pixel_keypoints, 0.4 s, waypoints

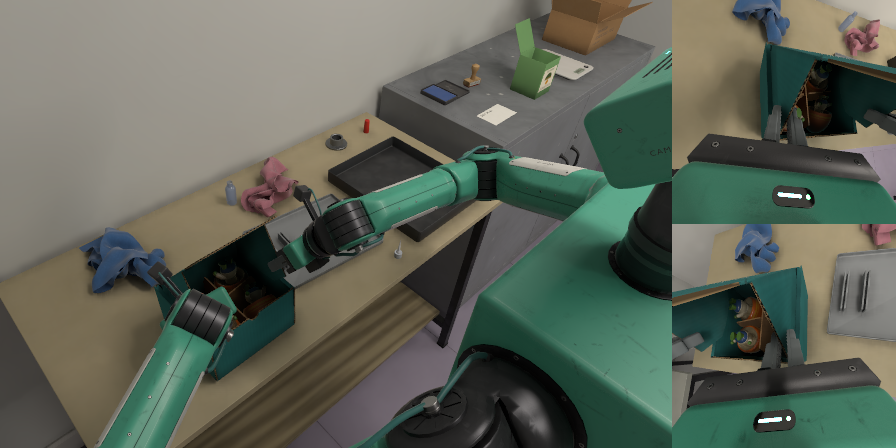R -115 78 990, -65 37 66, 54 -38 75, 10. L -245 159 892, -27 12 96, 83 -48 29, 10. Base. Camera 906, 4 -74 -68

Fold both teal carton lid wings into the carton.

R478522497437559499444552495 L362633498369622498357634500 B500500500
